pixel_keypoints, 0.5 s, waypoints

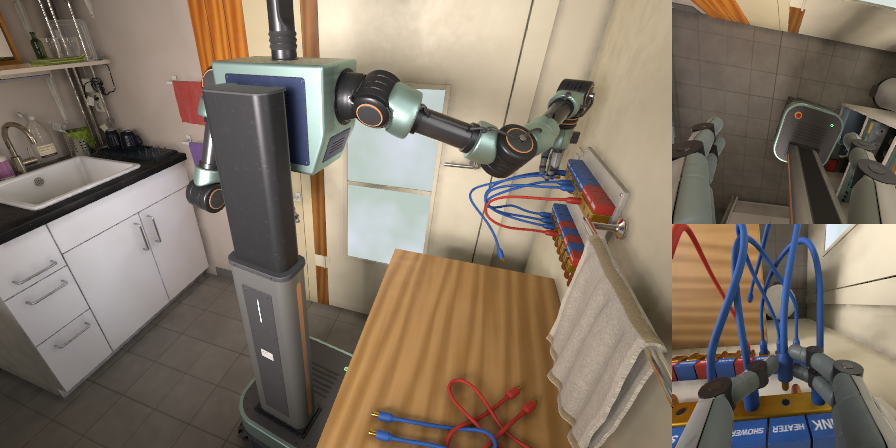R 642 -152 1027, 5 83 56, 33 -54 77, 9, tips 0 -13 143, 12 12 146, -12 14 146. L -232 -26 1404, 2 86 51, 97 11 -22, 126, tips 0 75 145, 12 -74 147, -12 -74 147. Base. Camera 1523, -2 -86 -51

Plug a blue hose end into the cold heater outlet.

R728367494716427497715423490t500531480i500473486m500473487 L441450500 B500500500
